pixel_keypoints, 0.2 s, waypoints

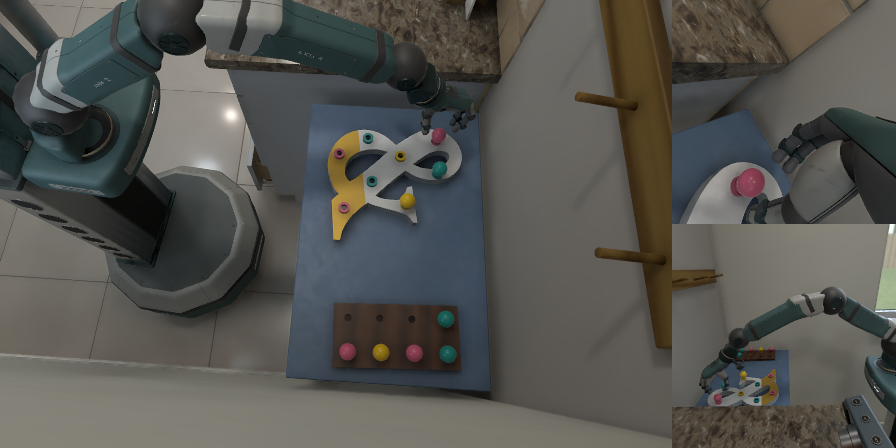R 228 -207 916, 4 45 89, 97 -22 7, 46, tips 18 10 125, 24 72 125, 6 71 125. Base. Camera 895, 0 -32 -95

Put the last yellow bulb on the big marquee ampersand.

R609305479588375478615365476t497509500i500503500m500504500 B500500500
